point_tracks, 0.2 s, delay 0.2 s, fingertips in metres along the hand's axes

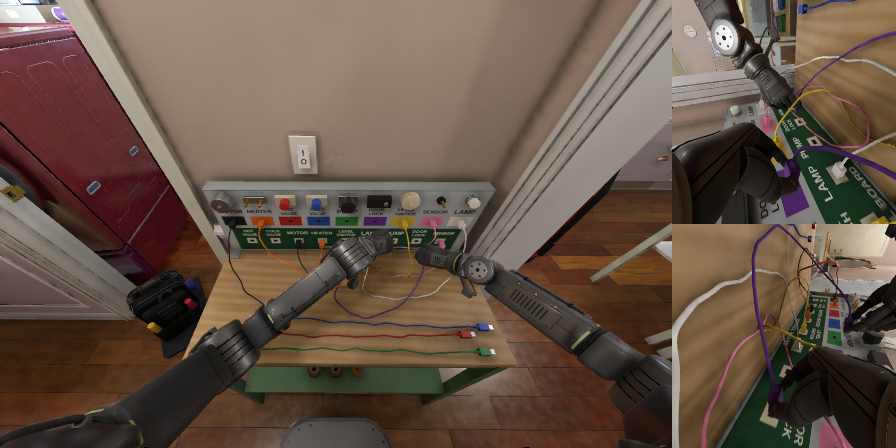R 285 98 729, 12 -12 99, -99 -9 11, 6, tips 13 26 104, 13 52 105, 6 37 53, -9 36 47, -18 35 43. L 112 51 651, -9 -14 99, -99 8 -8, 6, tips 12 -27 104, 13 -53 105, 5 -38 52, -8 -35 47, -18 -35 42. Base. Head 0 45. Camera 1462, 0 -71 -71
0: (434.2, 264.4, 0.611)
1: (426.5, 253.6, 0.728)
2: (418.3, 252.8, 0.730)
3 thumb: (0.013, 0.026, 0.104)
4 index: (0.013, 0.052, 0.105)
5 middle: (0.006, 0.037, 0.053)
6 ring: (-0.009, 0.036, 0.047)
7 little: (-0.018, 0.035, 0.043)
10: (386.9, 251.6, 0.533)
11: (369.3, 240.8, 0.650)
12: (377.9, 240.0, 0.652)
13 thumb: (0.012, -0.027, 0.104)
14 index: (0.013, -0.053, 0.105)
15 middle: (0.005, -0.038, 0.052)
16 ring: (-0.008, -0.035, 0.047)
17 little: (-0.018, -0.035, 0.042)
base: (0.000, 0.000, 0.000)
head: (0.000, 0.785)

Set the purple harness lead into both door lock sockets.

0: (434.1, 260.4, 0.638)
1: (421.8, 249.5, 0.757)
2: (415.9, 249.4, 0.757)
3 thumb: (0.014, 0.038, 0.100)
4 index: (0.015, 0.040, 0.101)
10: (384.5, 240.9, 0.563)
11: (373.0, 231.9, 0.682)
12: (379.6, 231.9, 0.682)
13 thumb: (0.014, -0.038, 0.100)
14 index: (0.015, -0.041, 0.101)
15 middle: (0.005, -0.037, 0.053)
16 ring: (-0.009, -0.036, 0.047)
17 little: (-0.018, -0.035, 0.043)
head: (0.002, 0.787)
